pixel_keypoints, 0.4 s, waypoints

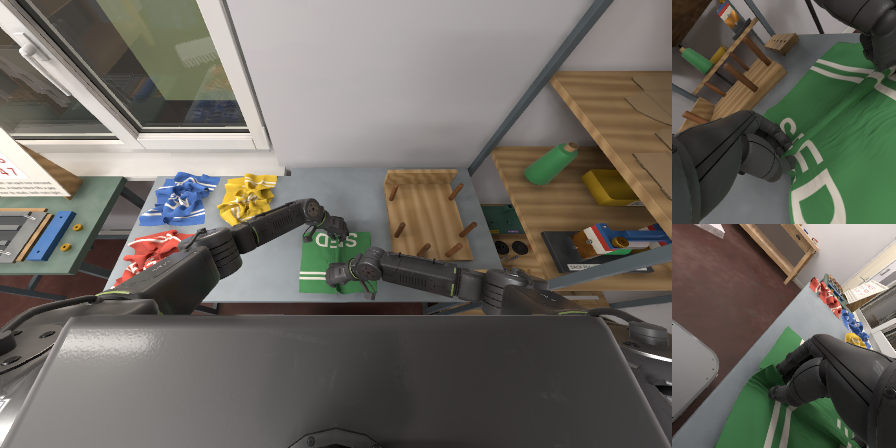R 0 196 742, -1 46 89, -100 0 -1, 6, tips 12 24 106, 21 43 106, 5 43 106, -9 34 56, -18 32 50. L 6 51 821, 1 46 89, -100 -1 1, 3, tips 14 -34 102, 20 -48 104, 5 -50 105, -9 -36 47, -18 -35 43. Base. Head 0 62. Camera 762, 0 -47 -88

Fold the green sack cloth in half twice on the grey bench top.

R500572506503587505498587505t502526491i496490496m499491494r500500497l501501497 L502496502499519502503519502t500489496i499507498m499507497r500501500l500500500 B500500500
